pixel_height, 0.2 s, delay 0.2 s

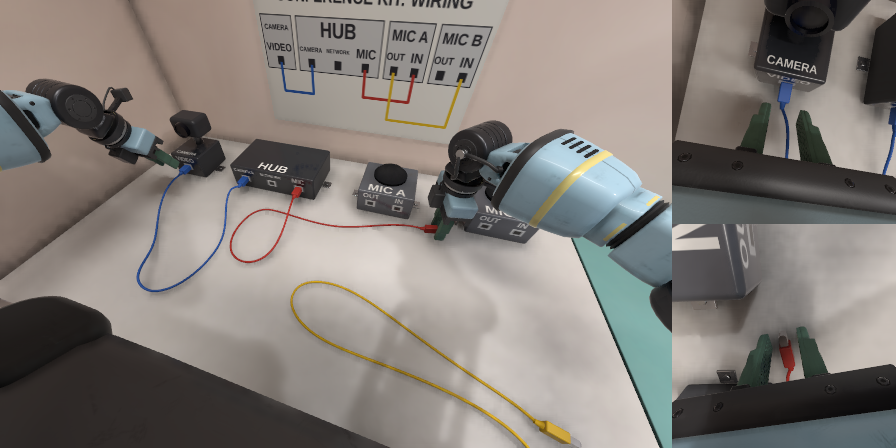R 233 426 364, -1 100 0, -10 0 -100, 30. L -424 358 526, 15 87 48, 96 0 -30, 31. Base. Camera 438, 0 75 66, 100 0 0

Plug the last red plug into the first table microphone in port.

R437228011500499500472 L166161080500500500500 B500500500
